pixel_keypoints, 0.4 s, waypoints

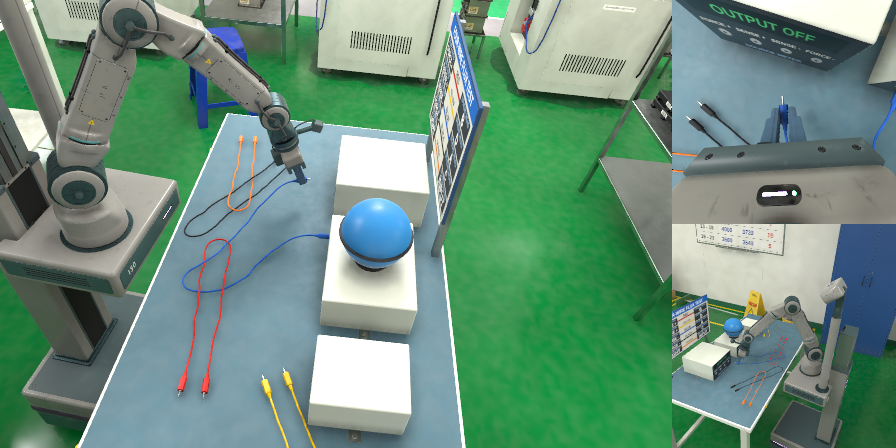R -94 -124 1276, 23 61 76, 29 70 -65, 11. Base. Camera 904, 7 -70 -71

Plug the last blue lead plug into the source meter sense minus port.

R463376527478425516477432521 B500500500
